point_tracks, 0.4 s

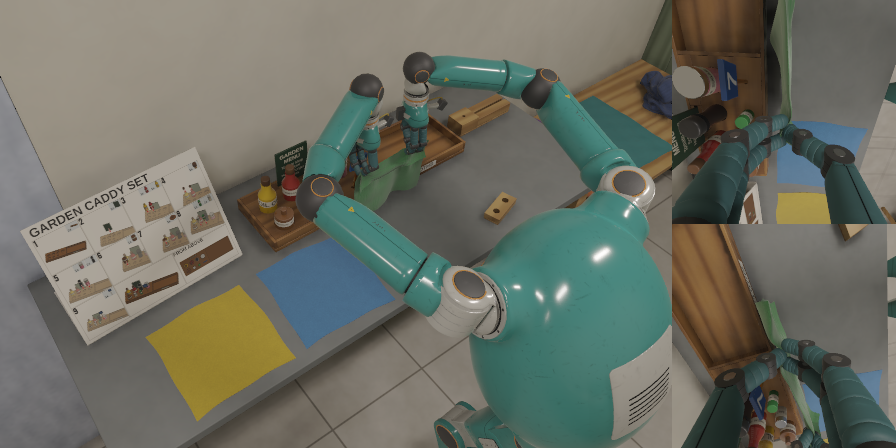R 190 -196 1604, 1 67 74, 36 69 -62, 0, tips 0 -6 146, 12 5 147, -12 5 146. L 67 -134 1545, 0 66 75, 57 61 -54, 0, tips 0 6 145, 12 -3 148, -12 -3 146. Base. Camera 2074, 0 -67 -74
0: (413.6, 107.8, 1.515)
1: (408.0, 143.4, 1.610)
2: (411.5, 148.2, 1.598)
3: (0.000, -0.006, 0.146)
4: (0.012, 0.005, 0.147)
5: (-0.012, 0.005, 0.146)
10: (363.9, 130.1, 1.455)
11: (364.7, 170.3, 1.540)
12: (359.8, 165.7, 1.551)
13: (0.000, 0.006, 0.145)
14: (0.012, -0.003, 0.148)
15: (-0.012, -0.003, 0.146)
base: (0.000, 0.000, 0.000)

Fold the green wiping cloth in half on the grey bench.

0: (422.5, 126.6, 1.519)
1: (416.0, 161.1, 1.614)
2: (419.5, 166.1, 1.602)
3: (0.000, 0.026, 0.124)
4: (0.012, -0.020, 0.132)
5: (-0.012, -0.019, 0.133)
10: (372.8, 149.3, 1.459)
11: (373.1, 188.4, 1.544)
12: (368.2, 183.6, 1.555)
13: (0.000, -0.025, 0.125)
14: (0.012, 0.023, 0.132)
15: (-0.012, 0.019, 0.133)
